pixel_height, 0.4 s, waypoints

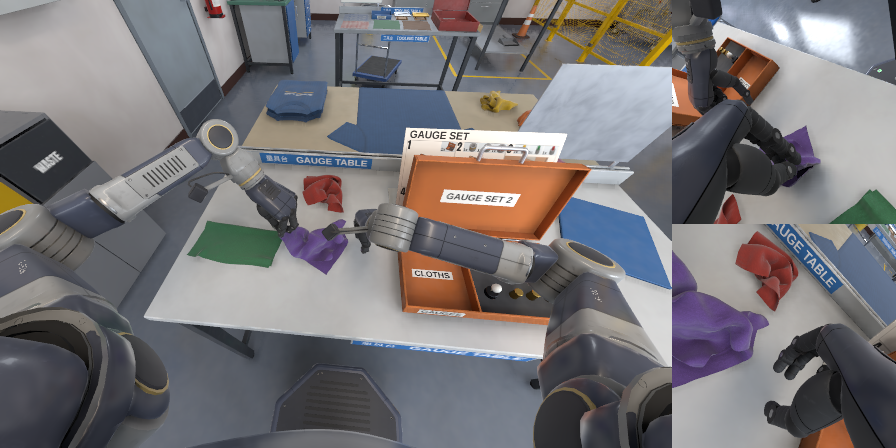R 69 513 340, 0 100 -1, -8 1 100, 32, tips 15 23 124, 24 70 126, 6 70 125, -10 41 66, -21 39 60. L -133 465 341, 0 100 0, -90 0 43, 0, tips 14 -41 124, 24 -48 125, 5 -51 125, -10 -43 56, -22 -42 51. Base. Head 5 52. Camera 606, 0 79 61, 100 0 0

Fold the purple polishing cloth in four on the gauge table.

R357242092500489500490t501510498i500493499m500495499r500500499l500500499 L281230140500500500500t507464480i494517491m499515491r500500500l500500500 B500500500
